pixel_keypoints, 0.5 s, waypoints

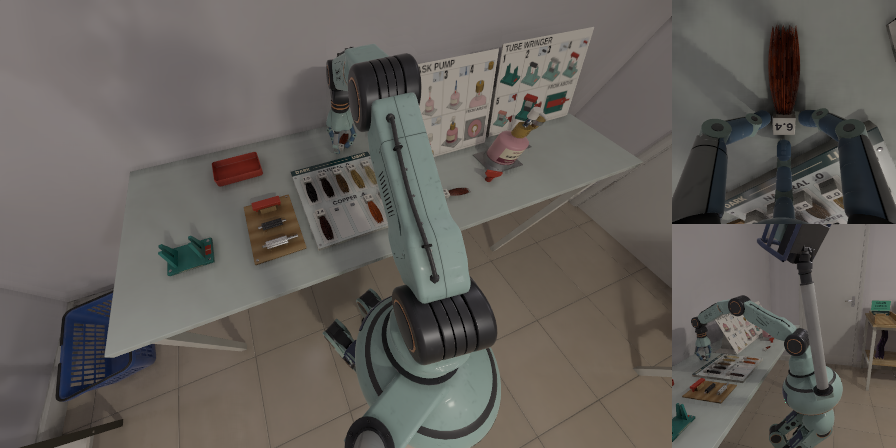R 15 -299 858, 1 52 85, 69 62 -38, 38, tips 0 -26 147, 23 14 146, -23 13 147. Base. Camera 598, 0 -52 -86

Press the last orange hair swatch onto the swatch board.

R503334486501376481505381495t500522491i475485487m525486488 B500500500
